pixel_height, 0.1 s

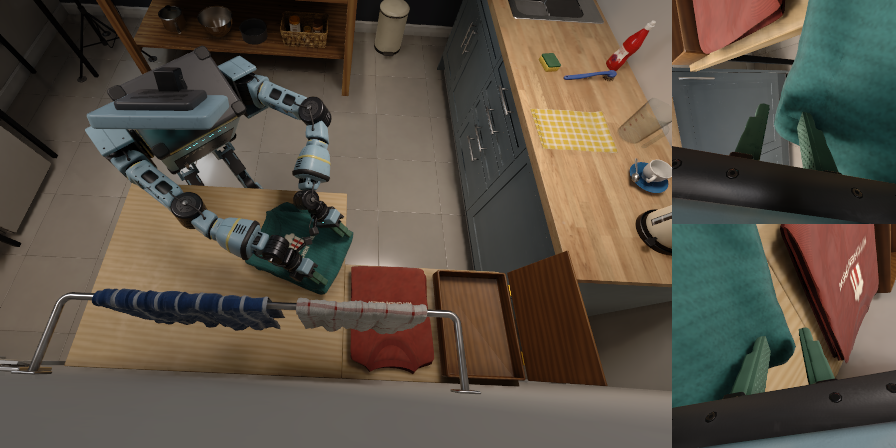R -16 1070 270, 68 67 -31, 60 -74 -28, 32. L 72 1074 453, 68 67 -31, -60 74 29, 32. Base. Camera 1131, 3 91 42, 100 -4 0

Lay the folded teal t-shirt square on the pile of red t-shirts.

R320280061 L344233057 B503502500
